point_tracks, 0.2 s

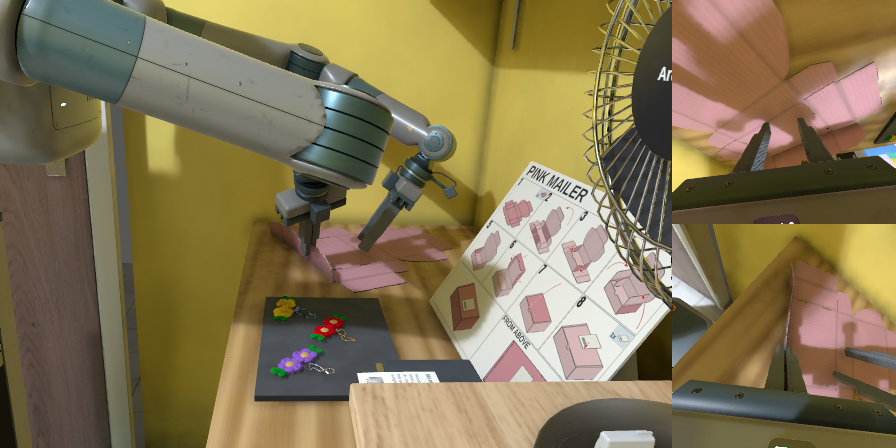R -58 48 1116, -8 67 74, 86 -33 39, 2. L 64 37 1180, -57 78 25, -1 29 -96, 50. Base. Camera 416, 5 -95 -30
0: (310.0, 206.4, 1.027)
1: (302.6, 248.1, 1.112)
2: (311.7, 244.5, 1.120)
10: (396.7, 196.0, 1.150)
11: (364.6, 245.0, 1.146)
12: (363.4, 234.7, 1.213)
base: (0.000, 0.000, 0.000)

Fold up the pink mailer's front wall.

0: (305.2, 206.3, 1.026)
1: (299.2, 247.9, 1.112)
2: (307.8, 244.6, 1.119)
10: (396.7, 196.1, 1.150)
11: (364.6, 245.0, 1.146)
12: (363.4, 234.7, 1.213)
